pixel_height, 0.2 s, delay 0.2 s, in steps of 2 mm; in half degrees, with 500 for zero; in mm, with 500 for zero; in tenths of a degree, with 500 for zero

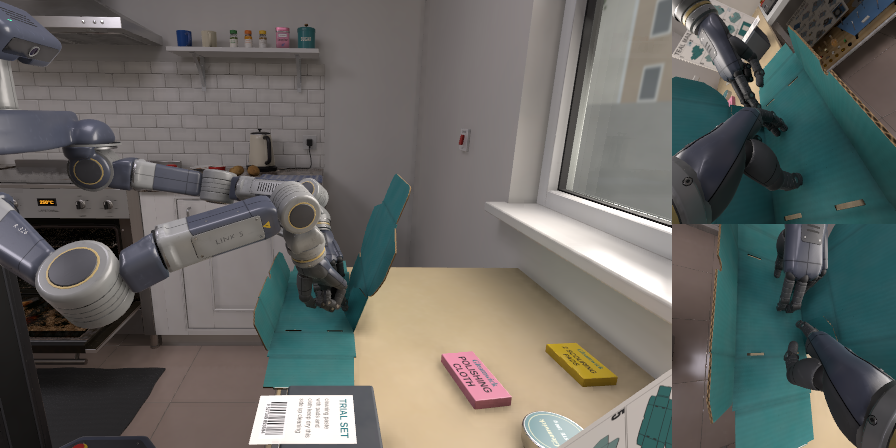R -46 369 667, -15 96 -22, 53 27 80, 51, tips 28 83 87, 27 145 95, 3 153 102, -9 38 58, -21 38 54. L -25 392 846, 16 99 1, -11 1 99, 70, tips 15 -4 125, 24 -89 125, 6 -89 125, -10 -40 66, -21 -39 60. Base. Camera 1231, 0 26 97, 100 -1 0

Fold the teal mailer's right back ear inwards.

R306323430501499500499t500500500i500499501m502499501r500499500l501500500 L321295415503501501499t500500500i502503500m500499500r500501500l500500500 B500500500
